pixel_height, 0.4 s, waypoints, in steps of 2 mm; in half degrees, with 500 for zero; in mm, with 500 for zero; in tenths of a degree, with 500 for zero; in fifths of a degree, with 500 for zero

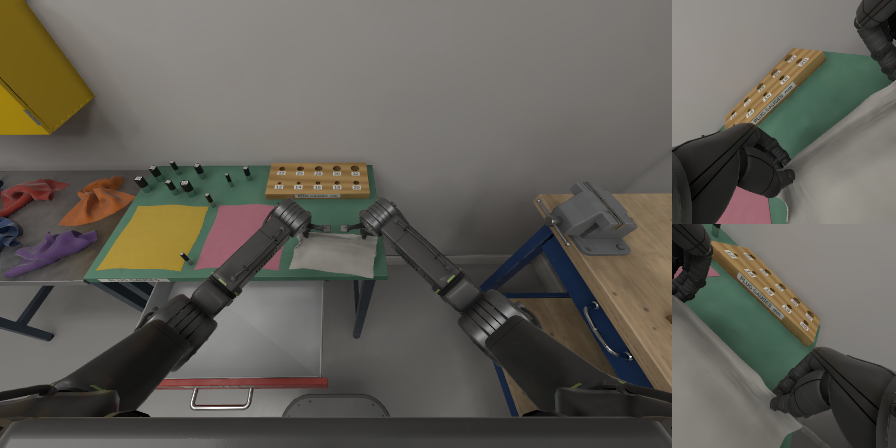R 84 626 448, 0 100 -7, -1 7 100, 0, tips 12 32 106, 16 44 106, 3 43 107, -11 39 102, -23 40 92. L -88 627 446, 0 100 -8, 1 -8 -100, 0, tips 13 -37 102, 17 -49 104, 3 -49 105, -11 -45 102, -23 -47 92. Base. Head 0 52. Camera 1496, 0 79 61, 100 0 0

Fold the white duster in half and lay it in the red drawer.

R363232437t502521492i500488496m501493496r500500500l500500500 L306233437501500500500t501492497i500505498m500502499r500500500l500498500 B500500500 E496500
